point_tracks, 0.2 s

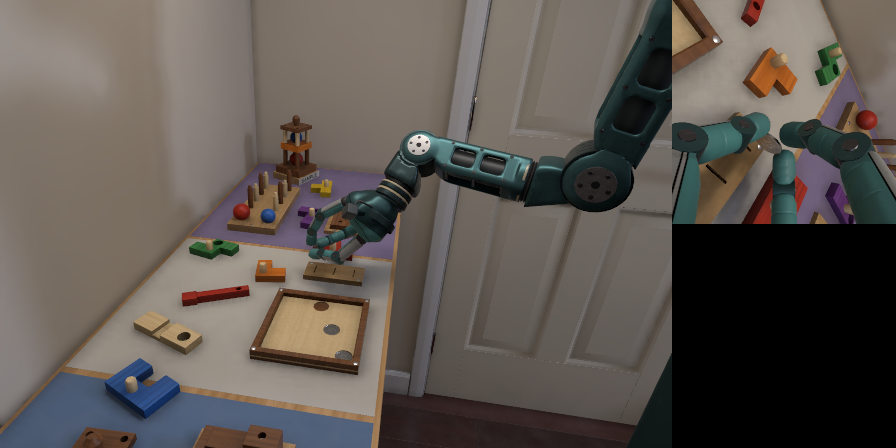R -37 34 831, -82 42 39, -10 -77 62, 15, tips 0 -21 152, 5 3 151, -19 11 152. Base. Camera 477, 4 -89 -45
0: (371.0, 212.9, 0.785)
1: (315.2, 249.6, 0.820)
2: (313.8, 233.9, 0.842)
3: (0.000, -0.021, 0.152)
4: (0.005, 0.003, 0.151)
5: (-0.019, 0.011, 0.152)
base: (0.000, 0.000, 0.000)

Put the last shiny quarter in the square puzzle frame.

0: (367.4, 214.7, 0.761)
1: (314.4, 252.3, 0.810)
2: (314.7, 237.3, 0.832)
3: (0.000, -0.020, 0.152)
4: (0.005, 0.002, 0.151)
5: (-0.018, 0.010, 0.151)
base: (0.000, 0.000, -0.001)
